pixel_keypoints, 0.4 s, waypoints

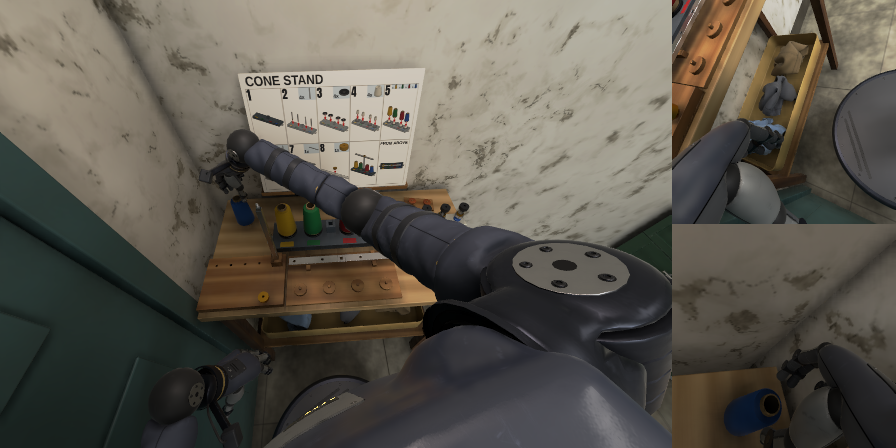R -297 -91 748, 1 62 79, -81 -46 37, 54, tips 15 12 125, 24 82 126, 6 81 125, -10 40 66, -21 40 59. L -199 375 573, -14 78 61, -58 43 -69, 96, tips 15 12 123, 21 -106 124, 4 -106 125, -13 -107 122, -28 -104 102. Base. Head -33 52. Camera 661, 0 -61 -79

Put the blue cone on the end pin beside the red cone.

R389424547410475544395461538t500502500i500498501m500498500r500500500l500500501 L408710500 B500500500 E501500
